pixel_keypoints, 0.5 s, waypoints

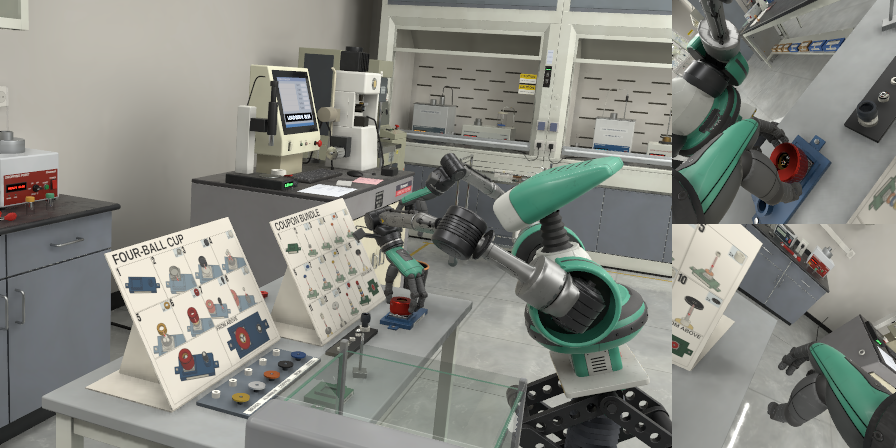R 212 17 2145, -8 98 20, -88 -16 45, 50, tips 15 14 125, 24 80 126, 6 80 126, -10 40 66, -21 39 60. L 164 197 1863, -7 97 21, -73 -20 66, 61, tips 15 -9 124, 24 -84 125, 6 -84 125, -10 -41 64, -22 -40 57. Base. Camera 612, 7 -98 -20

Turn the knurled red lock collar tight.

R576446500584511499559504501t500500500i500499500m500500500r500500500l500500500 L569548499551618477577616521t500500500i500499500m500500500r500501502l500500502 B500500500
